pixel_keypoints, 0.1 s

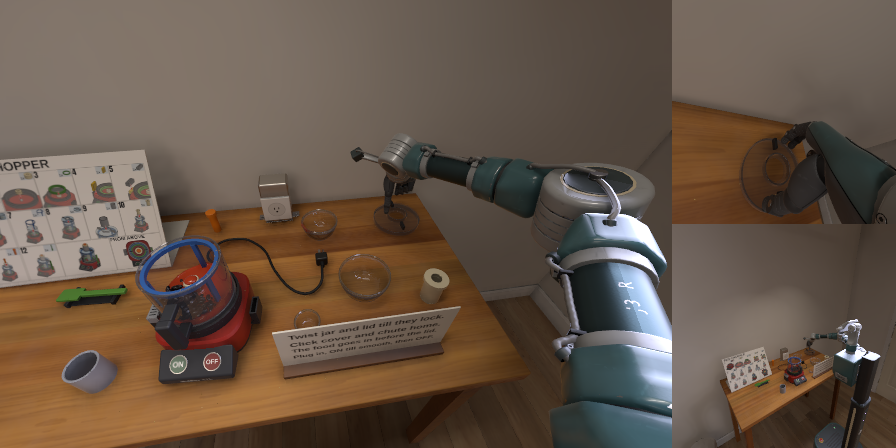R 161 -72 771, -1 74 67, 38 -62 69, 80, tips 15 -1 124, 24 94 125, 6 94 125, -10 40 66, -21 39 60. Base. Camera 554, 0 -74 -67

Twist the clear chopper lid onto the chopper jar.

R566410521553475528565452510t500500500i500500500m500500500r500500500l500500500 B500500500
